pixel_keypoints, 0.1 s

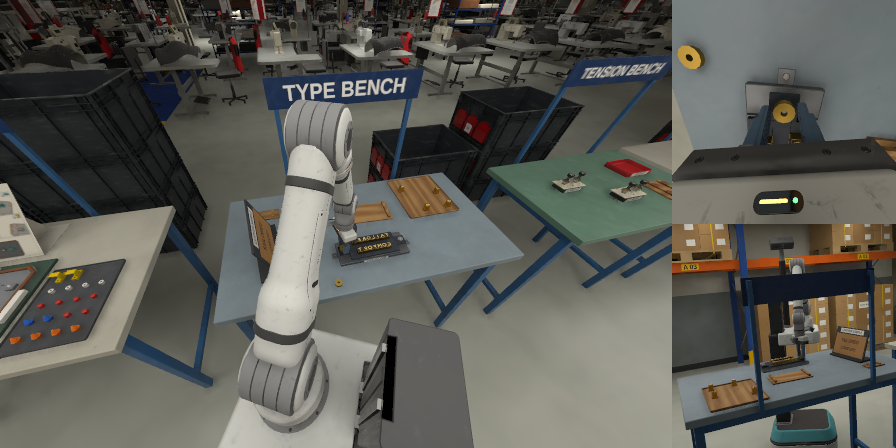R 29 89 884, 0 70 72, -40 -66 64, 34. Base. Head -77 46. Camera 747, 0 -70 -72

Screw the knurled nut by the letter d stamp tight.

R507501499508534514505530485
